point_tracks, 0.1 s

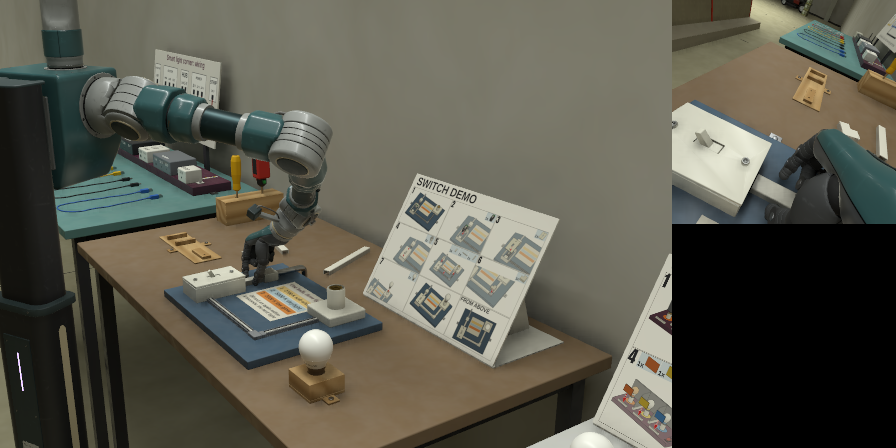R -196 121 1823, -25 96 16, -56 -28 78, 17, tips 15 25 125, 15 70 126, 7 43 73, -10 40 63, -22 40 58. Base. Camera 688, -1 -95 -31
0: (262.1, 225.6, 1.803)
1: (253.9, 277.9, 1.809)
2: (246.3, 272.6, 1.837)
3: (0.015, 0.025, 0.125)
4: (0.015, 0.070, 0.126)
5: (0.007, 0.043, 0.073)
6: (-0.010, 0.040, 0.063)
7: (-0.022, 0.040, 0.058)
base: (0.000, 0.000, 0.000)

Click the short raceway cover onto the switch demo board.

0: (262.0, 225.6, 1.803)
1: (253.9, 277.8, 1.809)
2: (246.3, 272.6, 1.837)
3: (0.015, 0.024, 0.125)
4: (0.015, 0.069, 0.126)
5: (0.007, 0.043, 0.074)
6: (-0.010, 0.040, 0.066)
7: (-0.021, 0.039, 0.060)
